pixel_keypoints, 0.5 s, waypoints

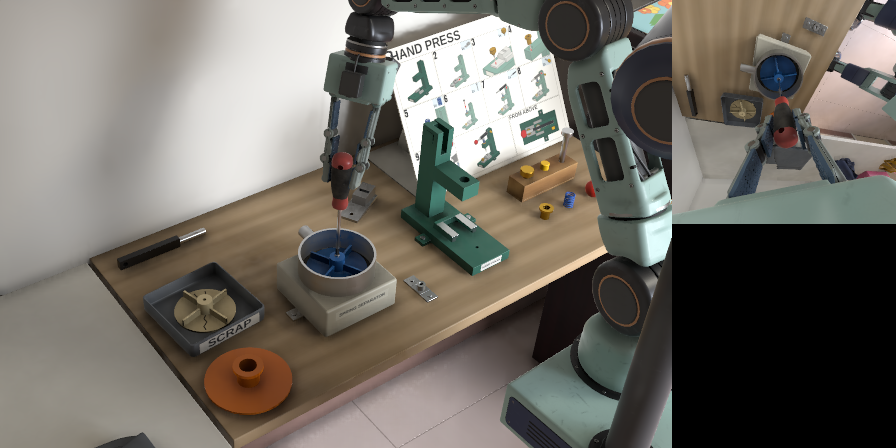R 11 -83 1549, -18 93 32, 93 27 -26, 32. Base. Camera 1949, 3 -78 -63

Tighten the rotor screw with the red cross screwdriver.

R539335480507419500508430499 B500500500
